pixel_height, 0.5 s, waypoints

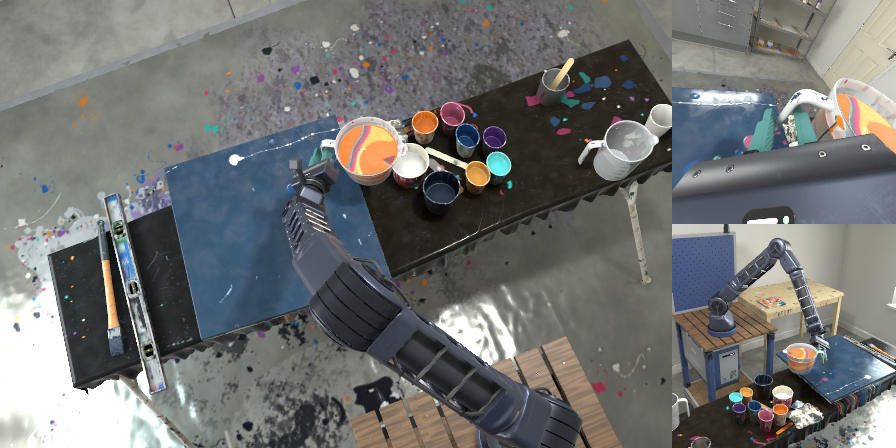R -170 1418 729, 16 35 92, 82 -56 7, 26. Camera 1655, -9 93 35, 100 10 0

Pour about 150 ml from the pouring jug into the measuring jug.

R376133240501511495474
